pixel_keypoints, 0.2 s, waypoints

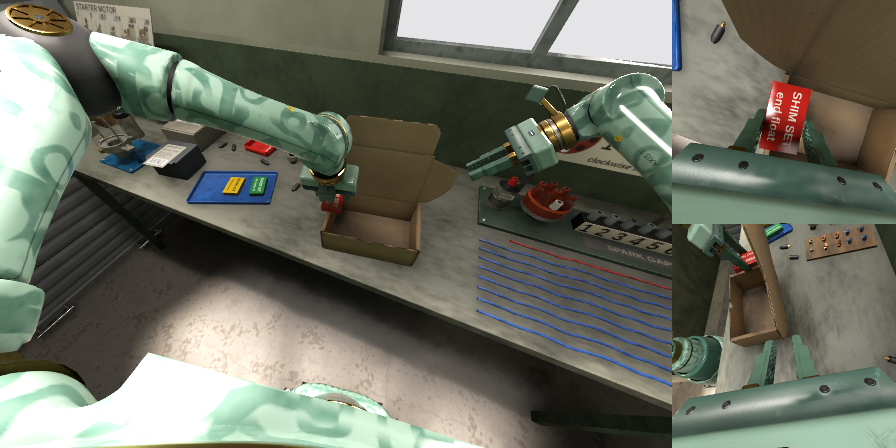R 307 -119 496, -69 33 64, 25 -72 64, 23. L -5 -64 550, 7 31 95, 98 15 -12, 49. Base. Camera 509, 0 -62 -78

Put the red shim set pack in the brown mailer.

R706372500 L524430473536470477510465479
